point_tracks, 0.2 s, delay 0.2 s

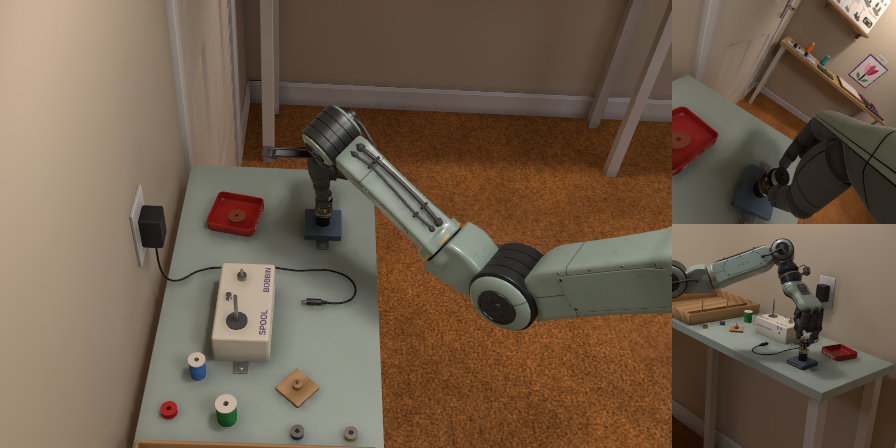R -21 -58 1403, -5 70 71, 12 -70 70, 15, tips 19 33 149, 21 80 150, 8 53 76, -14 51 68. Camera 1051, 5 -70 -71
0: (325.8, 138.7, 1.318)
1: (322.1, 197.1, 1.391)
2: (324.6, 184.2, 1.415)
3: (0.019, 0.033, 0.149)
4: (0.021, 0.080, 0.150)
5: (0.008, 0.053, 0.076)
6: (-0.014, 0.051, 0.068)

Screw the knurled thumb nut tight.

0: (326.5, 138.6, 1.318)
1: (328.3, 196.8, 1.392)
2: (318.9, 184.3, 1.414)
3: (0.019, 0.032, 0.149)
4: (0.021, 0.081, 0.150)
5: (0.008, 0.053, 0.085)
6: (-0.014, 0.048, 0.077)
